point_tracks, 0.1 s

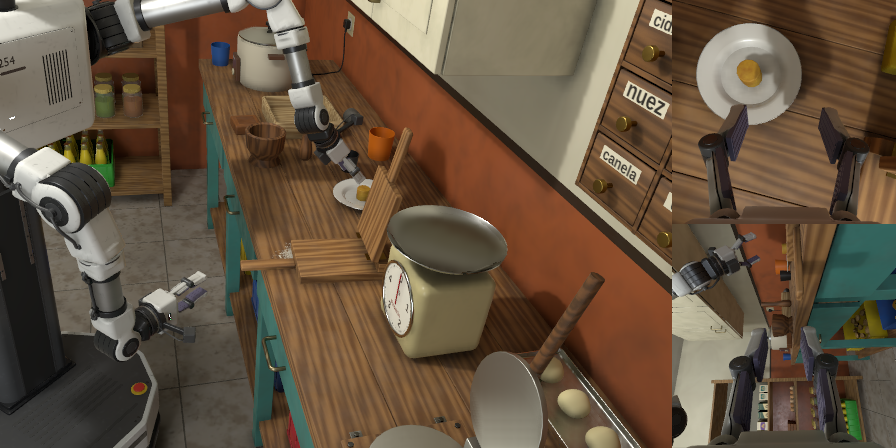R -299 135 1366, 55 -40 73, -10 84 54, 32. L 44 -138 1664, 47 53 71, 49 52 -71, 67. Camera 1754, 10 -84 -54
0: (155.7, 312.9, 1.279)
1: (197.5, 275.6, 1.352)
2: (197.8, 294.2, 1.380)
10: (330.0, 142.9, 1.579)
11: (359.9, 178.6, 1.634)
12: (343.3, 163.5, 1.695)

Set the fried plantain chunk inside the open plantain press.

0: (153.4, 314.1, 1.274)
1: (195.1, 276.2, 1.348)
2: (195.5, 294.8, 1.376)
10: (333.6, 149.0, 1.632)
11: (362.8, 182.0, 1.690)
12: (345.2, 167.4, 1.750)
